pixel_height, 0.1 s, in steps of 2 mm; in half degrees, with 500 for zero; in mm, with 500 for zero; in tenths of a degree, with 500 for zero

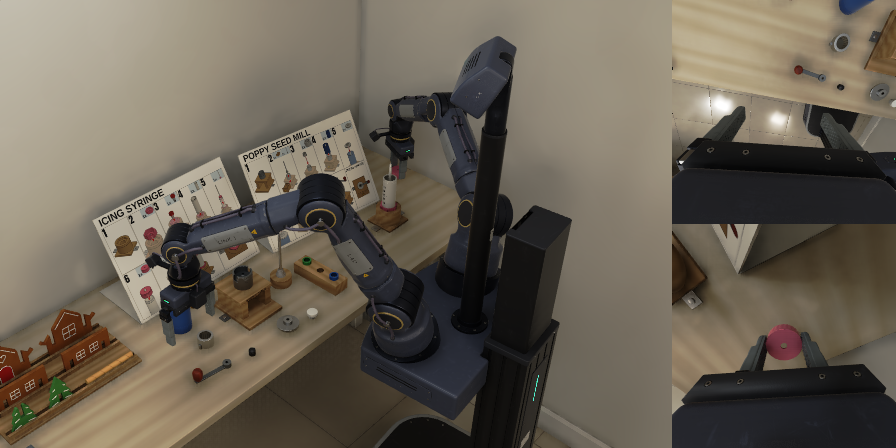R 207 1465 2284, 0 100 0, -39 0 92, 48. L -313 1280 1366, 0 100 0, 60 0 80, 110. Base. Camera 2322, 0 59 81, 100 -1 0

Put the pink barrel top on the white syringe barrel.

R397158455500477500490 L190323521500500500500 B500500500
